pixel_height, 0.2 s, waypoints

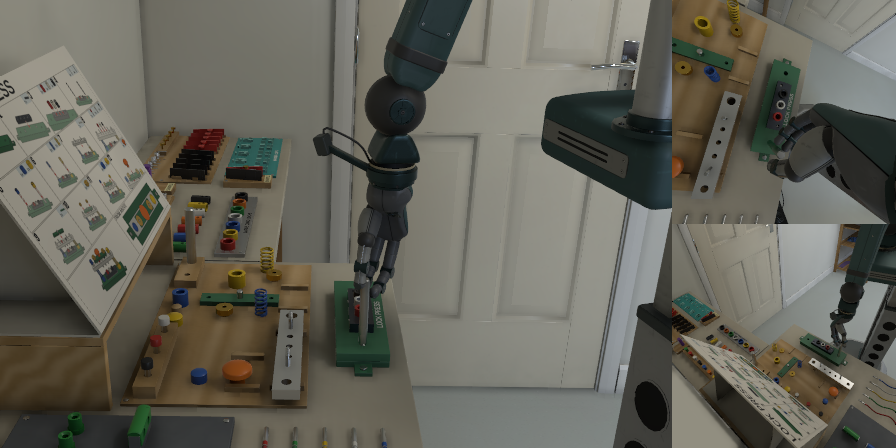R 51 449 917, -27 80 -54, 36 60 71, 23, tips 15 28 124, 24 66 126, 6 66 126. Base. Camera 558, 1 37 93, 100 -3 0

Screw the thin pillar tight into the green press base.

R364282108500443500500t500499500i500500500m500500500 B500500500
